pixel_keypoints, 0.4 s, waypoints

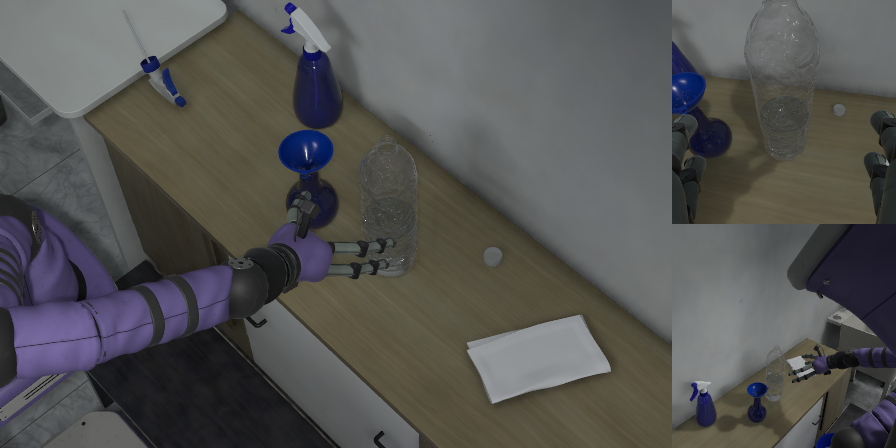R 8 10 1617, 52 -28 80, 81 45 -37, 126, tips 19 -74 147, 18 74 147, -18 74 147, -18 -74 147. Camera 1552, -6 -57 -82

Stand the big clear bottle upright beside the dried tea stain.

R458549497463477497545546498t500500500i500500500m500500500r500500500
